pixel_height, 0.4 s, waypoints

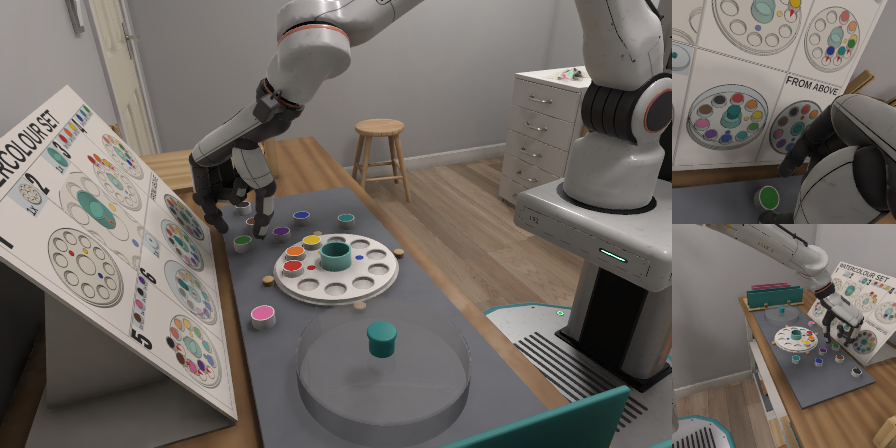R -161 313 600, 1 100 0, -95 1 32, 25, tips 21 34 176, 21 99 178, 9 61 105, -14 57 94, -30 56 85. Camera 367, -2 47 88, 100 4 0

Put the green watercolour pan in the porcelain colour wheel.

R239228048500500500495t500505500i500495500m500500501r500500499l501500499
